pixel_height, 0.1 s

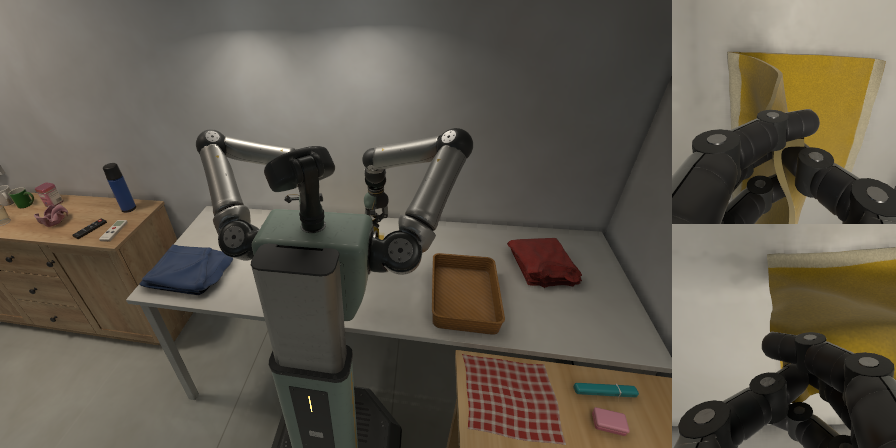R 103 888 1246, 3 99 13, -99 1 15, 0, tips 0 6 140, 23 -3 142, 0 15 152, -23 -11 141. L -145 896 1294, 9 98 16, 15 -17 97, 0, tips 0 6 144, 23 11 141, 0 -10 149, -23 5 144. Base. Camera 1108, -4 58 81, 100 7 0

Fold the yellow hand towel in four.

R377220204500499500500t500511493i500500500m500473488r500500500 L315218198501500499500t500479487i500500499m500521491r500507496 B500500500
